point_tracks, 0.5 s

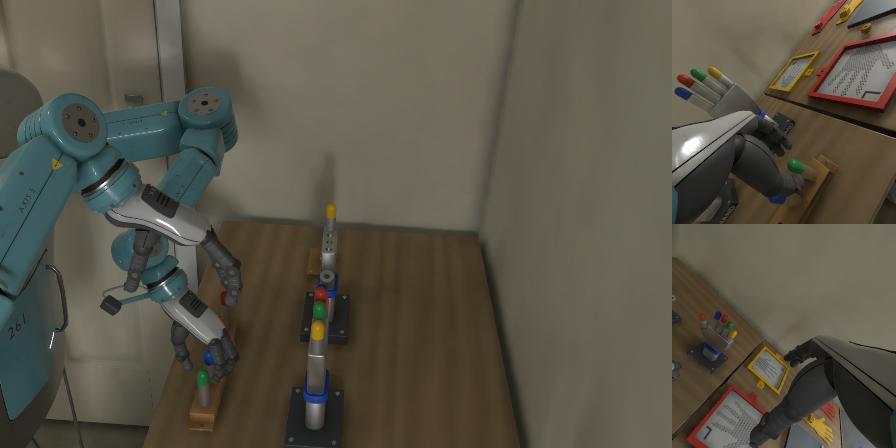R -180 73 863, -4 85 53, 100 6 -2, 96, tips 15 -12 123, 21 106 124, 4 106 125. L -214 232 1188, -4 85 53, -93 -22 28, 39, tips 15 -20 124, 24 -74 125, 6 -74 125. Camera 1735, 4 -85 -53
0: (173.3, 195.9, 0.800)
1: (131.2, 282.0, 0.864)
2: (230.1, 288.4, 0.862)
3: (0.015, -0.012, 0.123)
4: (0.021, 0.106, 0.124)
5: (0.004, 0.106, 0.125)
10: (197.4, 308.5, 1.125)
11: (185.6, 362.5, 1.196)
12: (218.1, 372.5, 1.180)
13: (0.015, -0.020, 0.124)
14: (0.024, -0.074, 0.125)
15: (0.006, -0.074, 0.125)

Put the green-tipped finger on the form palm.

0: (173.4, 195.9, 0.800)
1: (131.2, 282.0, 0.864)
2: (230.2, 288.3, 0.863)
10: (198.4, 320.4, 1.137)
11: (189.9, 374.3, 1.206)
12: (214.2, 382.0, 1.194)
13: (0.015, -0.027, 0.124)
14: (0.024, -0.065, 0.125)
15: (0.006, -0.065, 0.125)
